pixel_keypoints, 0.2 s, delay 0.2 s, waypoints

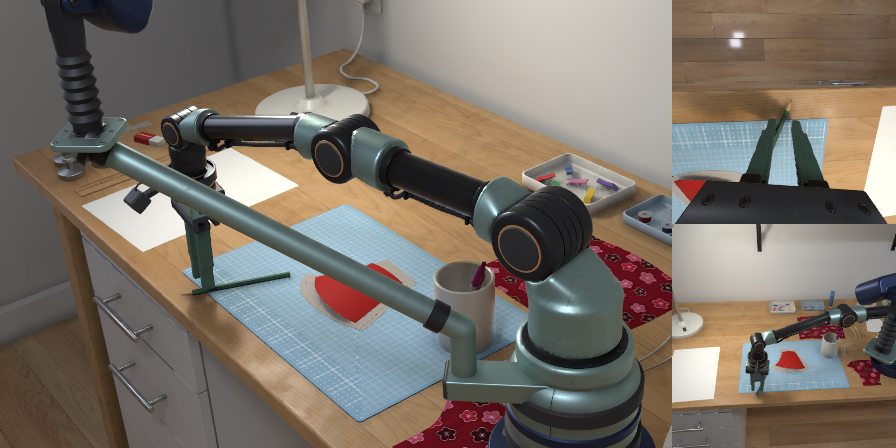R -188 72 1580, 4 85 53, -48 -45 75, 22. Camera 1578, -8 -87 -49

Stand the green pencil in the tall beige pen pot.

R355473501366593500362569502
